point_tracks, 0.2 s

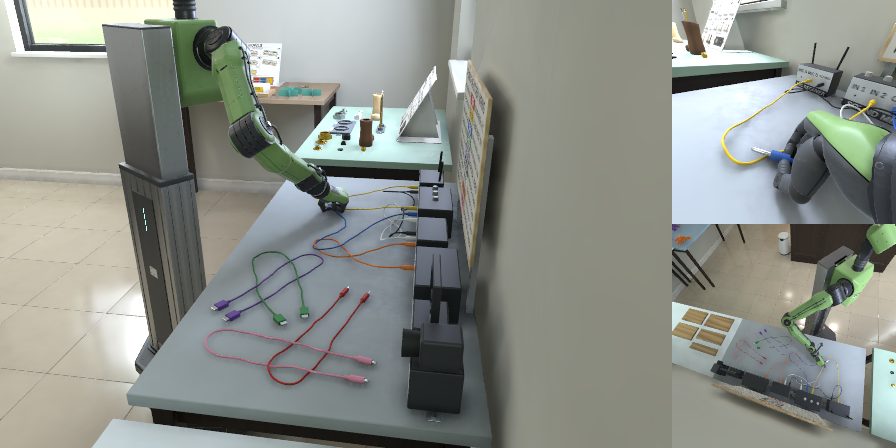R -12 -43 1733, -11 63 76, 94 -19 29, 0, tips 18 37 105, 18 60 107, 7 44 66, -10 41 59. Base. Camera 663, 0 -91 -41
0: (335.3, 184.6, 1.641)
1: (328.4, 210.5, 1.730)
2: (334.2, 209.3, 1.736)
3: (0.018, 0.037, 0.105)
4: (0.018, 0.060, 0.107)
5: (0.007, 0.044, 0.066)
6: (-0.010, 0.041, 0.059)
base: (0.000, 0.000, 0.000)

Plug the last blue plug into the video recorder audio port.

0: (336.2, 182.1, 1.639)
1: (328.5, 208.3, 1.726)
2: (334.2, 207.1, 1.733)
3: (0.019, 0.044, 0.101)
4: (0.019, 0.052, 0.104)
5: (0.007, 0.044, 0.064)
6: (-0.010, 0.042, 0.057)
